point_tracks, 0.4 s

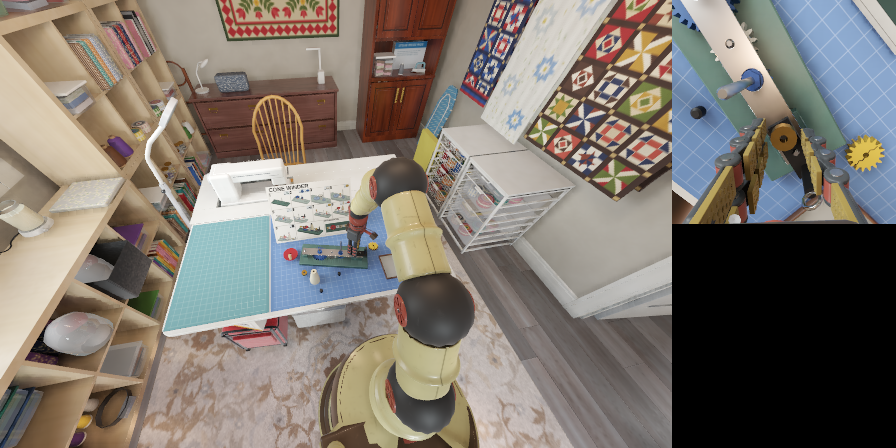R 90 121 1072, 0 64 77, 52 -66 55, 35. Camera 988, 0 -64 -77
0: (355.5, 232.9, 0.980)
1: (351.1, 252.4, 1.057)
2: (356.6, 244.1, 1.087)

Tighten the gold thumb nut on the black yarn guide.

0: (355.3, 233.1, 0.980)
1: (356.6, 252.7, 1.056)
2: (350.9, 244.0, 1.088)
